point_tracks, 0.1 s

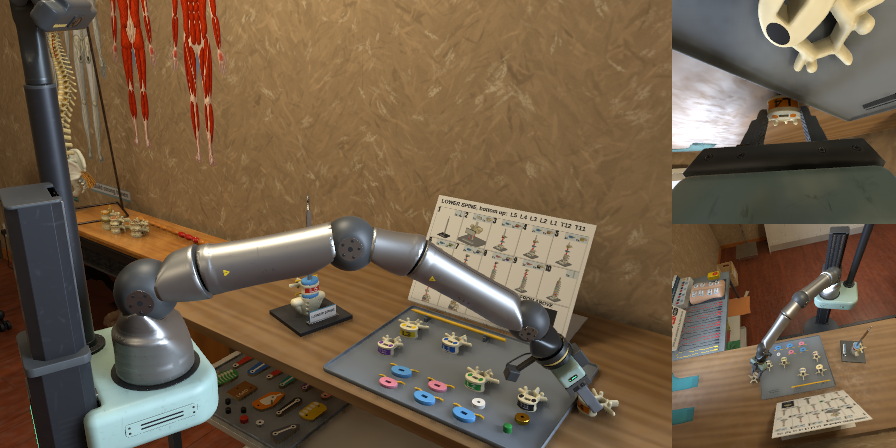R 495 340 1210, 62 72 30, -9 -32 94, 46. Base. Camera 754, -1 -94 -33
0: (555.2, 356.2, 1.174)
1: (594.8, 406.3, 1.179)
2: (578.8, 386.4, 1.241)
base: (0.000, 0.000, 0.000)

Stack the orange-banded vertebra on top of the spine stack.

0: (555.4, 354.8, 1.173)
1: (594.3, 404.0, 1.181)
2: (579.7, 386.0, 1.238)
